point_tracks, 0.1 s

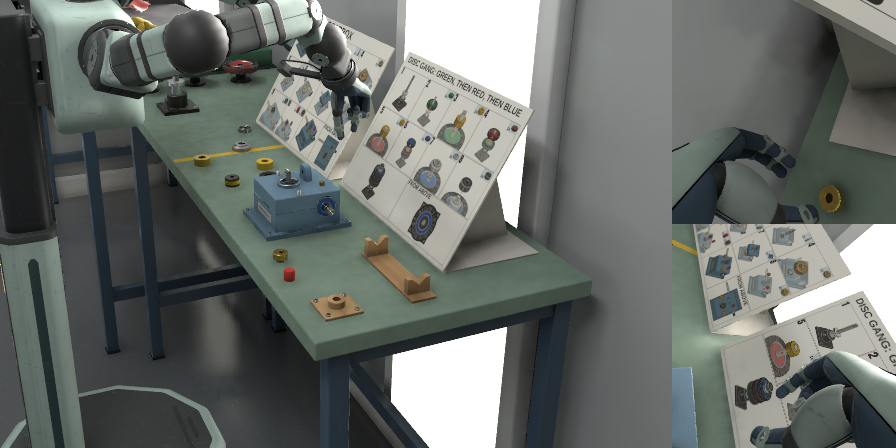R 21 -171 1631, -1 91 41, 52 -35 78, 20, tips 13 16 105, 13 62 105, 5 37 62, -9 34 55. L -74 -363 2291, 0 91 41, -100 -1 3, 38, tips 12 -14 105, 20 -64 105, 5 -65 106, -8 -34 55. Base. Camera 695, 1 -91 -42
0: (347.4, 63.6, 1.581)
1: (340.8, 131.7, 1.615)
2: (352.2, 125.7, 1.646)
3: (0.013, 0.016, 0.105)
4: (0.013, 0.062, 0.105)
5: (0.005, 0.037, 0.062)
6: (-0.009, 0.034, 0.055)
10: (305.3, 33.8, 2.242)
11: (294.6, 80.7, 2.292)
12: (317.3, 80.9, 2.290)
13: (0.012, -0.014, 0.105)
14: (0.020, -0.064, 0.105)
15: (0.005, -0.065, 0.106)
16: (-0.008, -0.034, 0.055)
base: (0.000, 0.000, 0.000)

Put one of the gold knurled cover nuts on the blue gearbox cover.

0: (347.2, 63.5, 1.581)
1: (340.7, 131.6, 1.615)
2: (352.1, 125.7, 1.646)
4: (0.013, 0.063, 0.105)
6: (-0.009, 0.034, 0.054)
10: (303.5, 43.2, 2.247)
11: (292.8, 89.7, 2.298)
12: (315.4, 90.0, 2.296)
13: (0.013, -0.014, 0.105)
14: (0.020, -0.065, 0.106)
15: (0.005, -0.065, 0.105)
16: (-0.008, -0.034, 0.056)
